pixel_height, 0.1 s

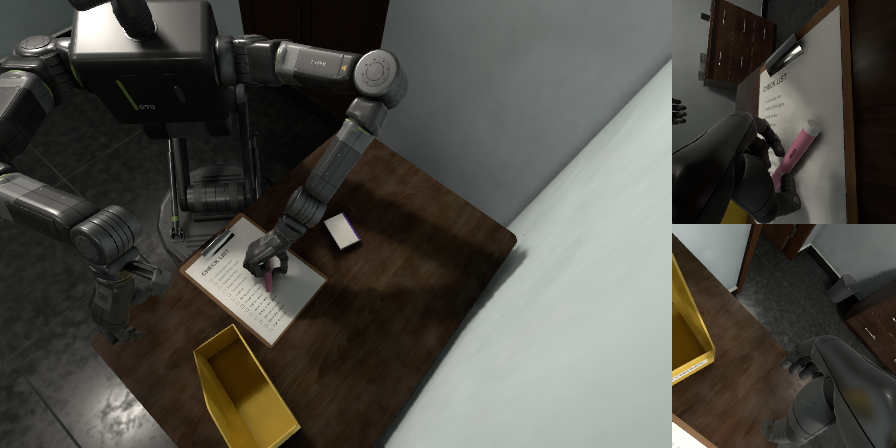R -311 744 199, 15 97 19, -46 24 -86, 66, tips 14 6 124, 21 87 125, 4 87 125, -13 87 121, -28 90 109. L -108 894 338, 7 87 -49, 100 -4 8, 13, tips 17 -26 107, 18 -63 108, 6 -44 65, -10 -43 58, -21 -41 53. Camera 903, 6 88 48, 100 -7 0

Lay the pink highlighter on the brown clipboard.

R146313159500500500501t500500500i500500500m500500500r500500500l500500500 L267272026500500500513t499507500i498489500m500500505r500503504l500501504
